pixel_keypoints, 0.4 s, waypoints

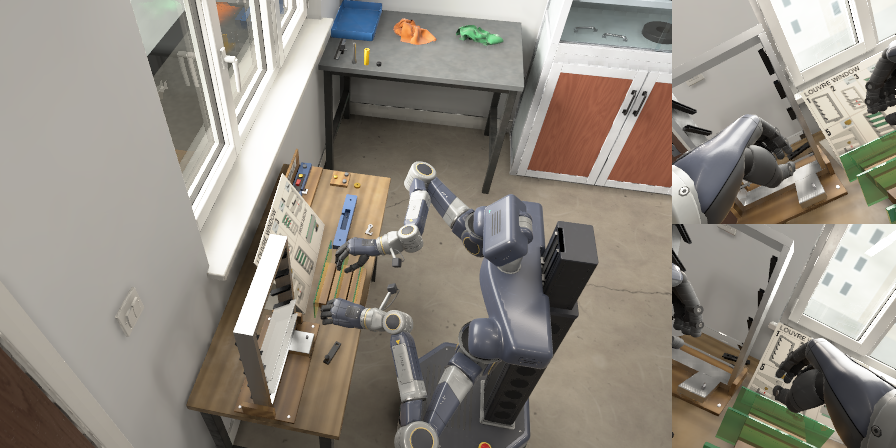R 25 141 1736, -52 68 52, -85 -46 -25, 11, tips 15 34 124, 21 60 126, 4 60 125, -13 60 122, -27 62 109. L -10 266 1624, -42 29 86, 85 46 26, 11, tips 15 -34 125, 21 -60 126, 4 -59 125, -12 -61 122, -28 -62 109. Base. Camera 1617, -1 -67 -74

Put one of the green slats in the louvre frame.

R534496575530539574519535578t500500500m500500500r499501500l500500500 L522579583521599578509594582t500500500r500500500l500499500 B500500500
